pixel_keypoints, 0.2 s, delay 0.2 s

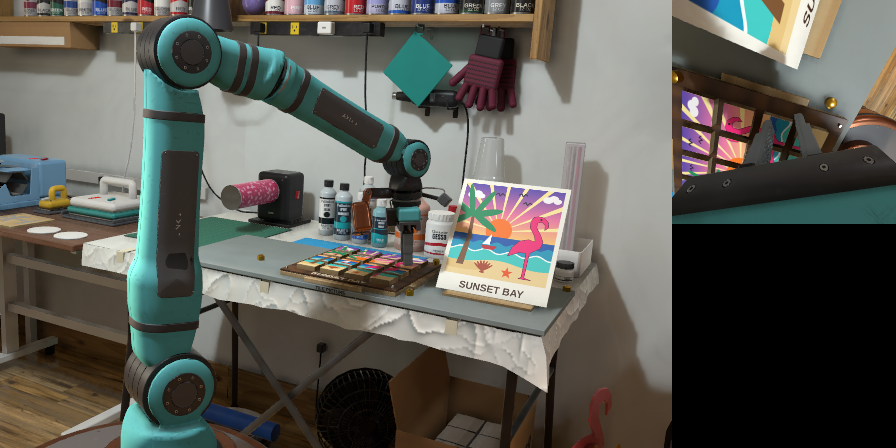R 158 76 1549, 3 98 20, 3 20 -98, 30. Camera 440, 5 -98 -19

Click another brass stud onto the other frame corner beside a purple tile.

R579492453579571451571578453
